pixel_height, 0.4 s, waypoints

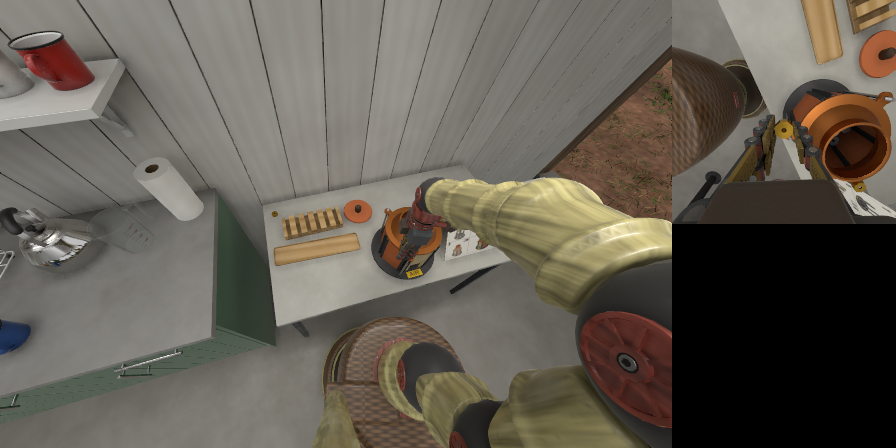R 223 661 323, 1 100 1, 8 -1 100, 27. Base. Camera 924, 0 84 54, 100 0 0

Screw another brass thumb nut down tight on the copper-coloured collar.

R414251236501485499492 B500500500
